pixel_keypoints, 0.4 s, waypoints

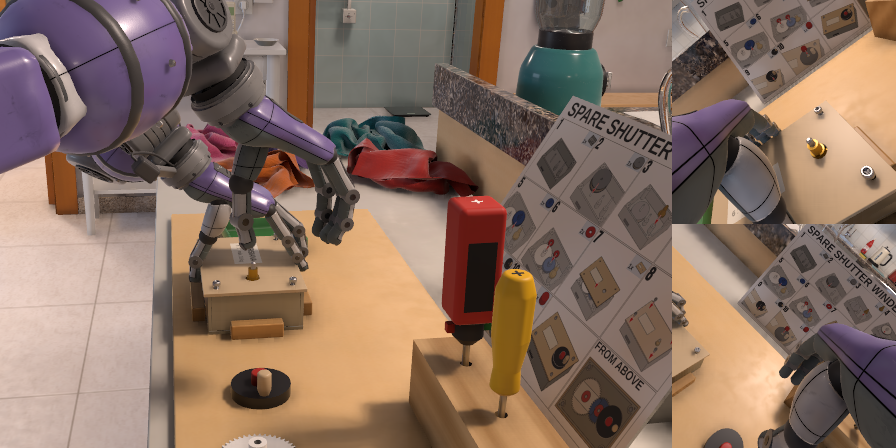R -47 6 772, -3 94 33, 89 -12 43, 61, tips 15 9 124, 21 84 125, 4 85 125, -12 85 122. L -105 55 998, 7 93 35, -98 13 -15, 96, tips 15 20 119, 21 -110 122, 4 -108 125, -13 -109 121. Base. Camera 445, 3 -94 -33

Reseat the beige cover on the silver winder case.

R451322500410515501487500501i500500500m500500500r500500500 L404414499367565497461545497t500491502i500516505m500510501r500503501 B500500500
